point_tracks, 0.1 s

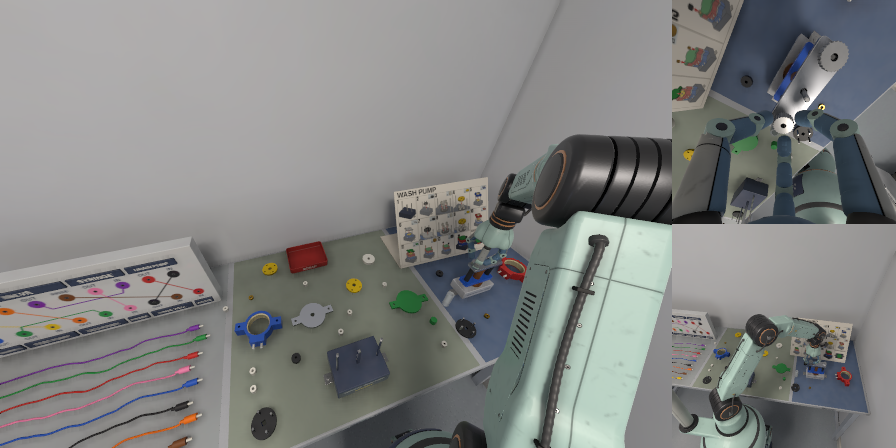R 447 114 703, 0 77 64, 35 60 -72, 29, tips 0 -23 147, 19 12 147, -19 12 147. Base. Camera 700, 0 -77 -64
0: (494.8, 230.7, 0.627)
1: (471.1, 253.9, 0.721)
2: (483.8, 265.2, 0.685)
3: (0.000, -0.023, 0.147)
4: (0.019, 0.012, 0.147)
5: (-0.019, 0.012, 0.147)
base: (0.000, 0.000, 0.000)

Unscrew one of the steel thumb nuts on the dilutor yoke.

0: (494.4, 231.6, 0.628)
1: (474.2, 254.2, 0.724)
2: (479.8, 266.2, 0.686)
3: (0.000, -0.022, 0.147)
4: (0.019, 0.011, 0.147)
5: (-0.020, 0.012, 0.147)
